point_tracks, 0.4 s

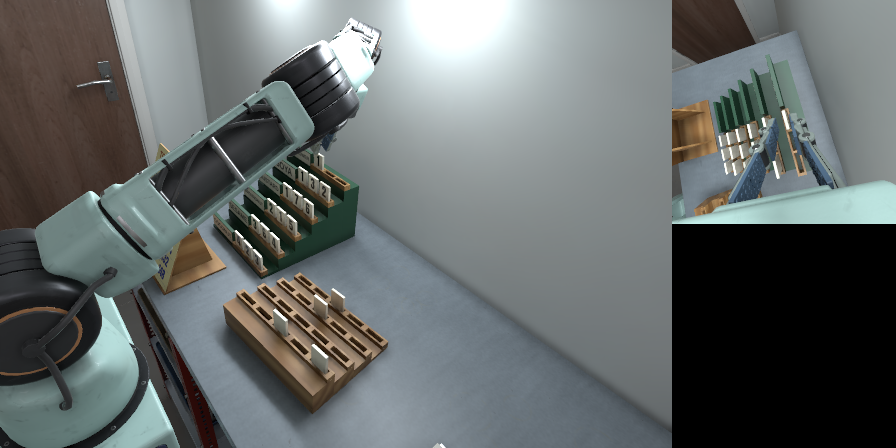R -35 -198 989, -29 54 79, 80 -32 51, 22. Base. Camera 1511, 5 -81 -58
0: (334.9, 105.1, 0.894)
1: (313.8, 144.5, 0.979)
2: (327.7, 140.8, 1.000)
base: (0.000, 0.000, 0.000)

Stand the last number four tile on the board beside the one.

0: (329.2, 103.1, 0.823)
1: (315.2, 142.8, 0.922)
2: (333.3, 142.5, 0.929)
